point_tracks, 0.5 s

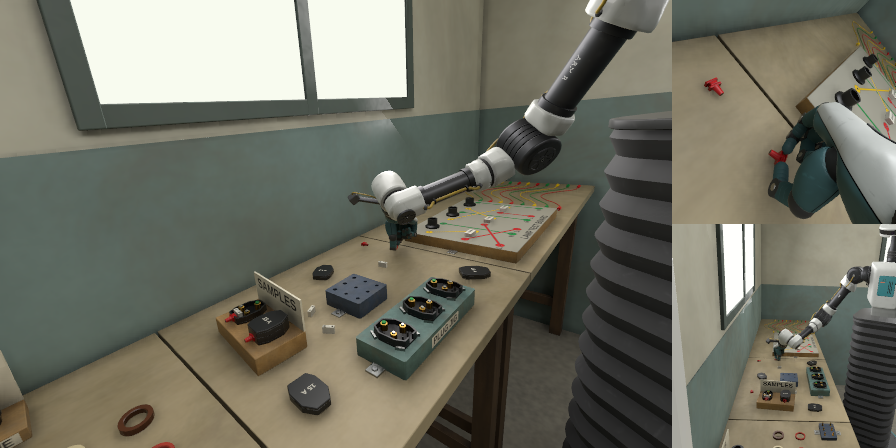R 175 71 925, 9 95 29, 41 -31 86, 4, tips 18 33 107, 18 59 108, 6 43 69, -10 40 61, -21 40 55. Base. Camera 375, -9 -95 -30
0: (394.5, 207.3, 0.890)
1: (394.9, 249.3, 0.915)
2: (397.0, 246.3, 0.935)
3: (0.018, 0.033, 0.107)
4: (0.018, 0.059, 0.108)
5: (0.006, 0.043, 0.069)
6: (-0.010, 0.040, 0.061)
7: (-0.021, 0.040, 0.055)
base: (0.000, 0.000, 0.000)

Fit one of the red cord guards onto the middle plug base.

0: (400.3, 206.3, 0.807)
1: (403.2, 252.1, 0.834)
2: (400.3, 249.4, 0.853)
3: (0.018, 0.040, 0.102)
4: (0.020, 0.049, 0.103)
5: (0.006, 0.043, 0.063)
6: (-0.010, 0.041, 0.057)
7: (-0.021, 0.041, 0.051)
